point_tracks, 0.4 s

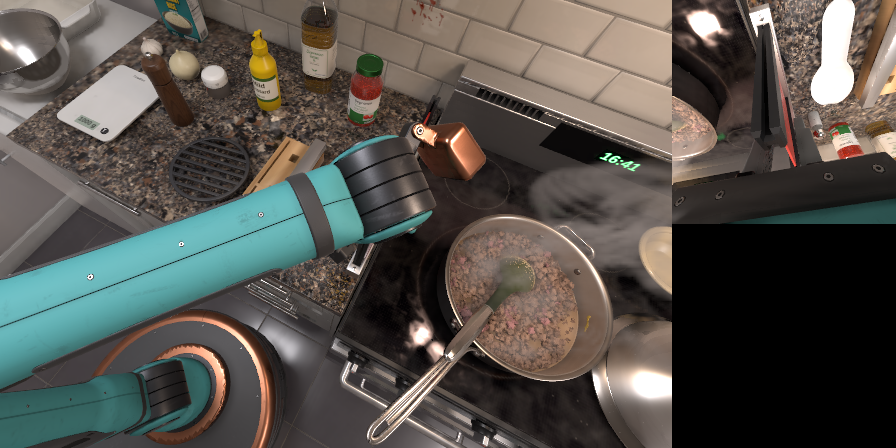R 79 -32 505, 17 -1 99, -89 -43 15, 26. Camera 1512, 5 -43 -90
0: (380.6, 198.4, 0.387)
1: (394.6, 209.6, 0.502)
2: (369.7, 198.0, 0.509)

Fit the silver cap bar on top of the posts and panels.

0: (383.0, 192.6, 0.374)
1: (396.9, 205.5, 0.489)
2: (371.3, 193.7, 0.496)
